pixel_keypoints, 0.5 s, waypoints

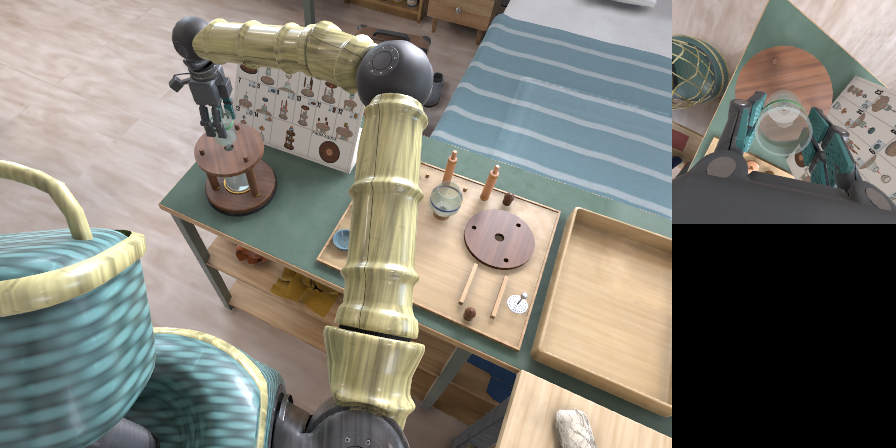R -288 -254 1124, 2 55 83, 18 -82 54, 56. Camera 1065, -2 -55 -84

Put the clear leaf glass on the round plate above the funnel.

R372289500381362503389334498
